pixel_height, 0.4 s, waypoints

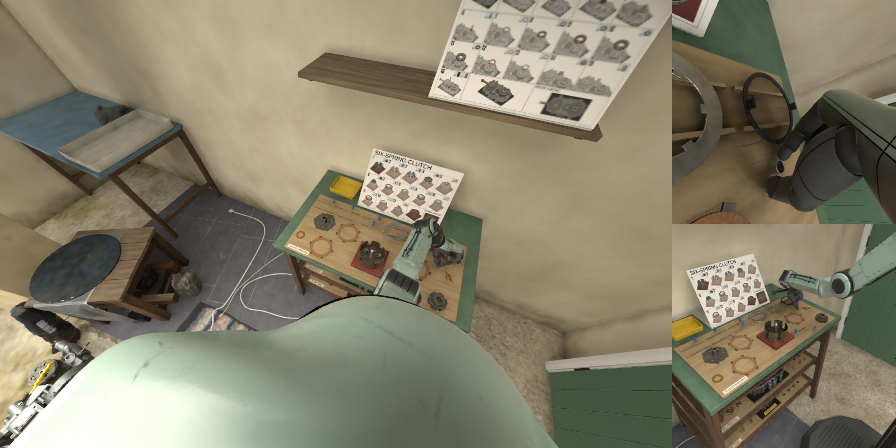R 476 892 437, 12 93 -35, 97 -3 24, 12, tips 19 34 148, 21 78 150, 8 53 90, -13 49 80. Base. Camera 926, 0 81 59, 100 0 0

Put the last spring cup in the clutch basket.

R443262033500500500491t500505500i500493500m500500500r500500500 B500500500
